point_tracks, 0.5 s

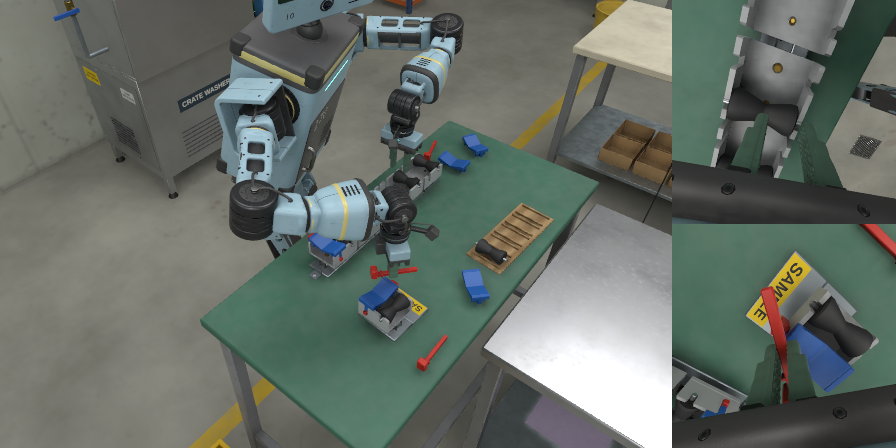R 137 112 1350, 2 72 69, 15 68 -72, 9. L 188 -174 1656, 2 72 69, -82 -39 43, 32. Base. Camera 1150, -3 -72 -69
0: (394.1, 234.0, 1.267)
1: (390.4, 264.9, 1.360)
2: (393.0, 273.7, 1.339)
10: (401.0, 130.4, 1.572)
11: (391.1, 161.3, 1.667)
12: (406.2, 167.3, 1.644)
base: (0.000, 0.000, 0.000)

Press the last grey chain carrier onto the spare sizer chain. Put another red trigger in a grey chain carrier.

0: (395.5, 191.0, 1.375)
1: (393.6, 223.3, 1.465)
2: (392.7, 228.6, 1.451)
10: (416.9, 111.8, 1.638)
11: (406.3, 142.7, 1.732)
12: (421.7, 147.5, 1.712)
